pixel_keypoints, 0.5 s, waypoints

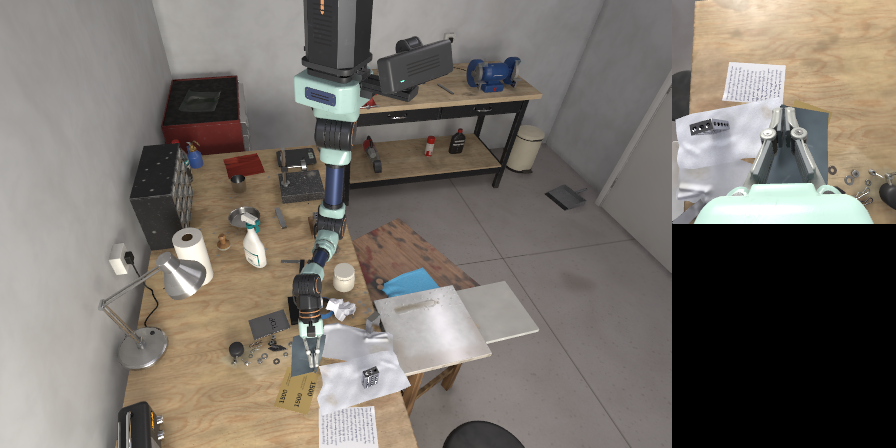R -68 417 1236, 8 100 4, -99 8 -12, 2. Base. Camera 1334, 1 -74 -68

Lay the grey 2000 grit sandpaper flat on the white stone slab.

R516604555533650567525658559 B500500500
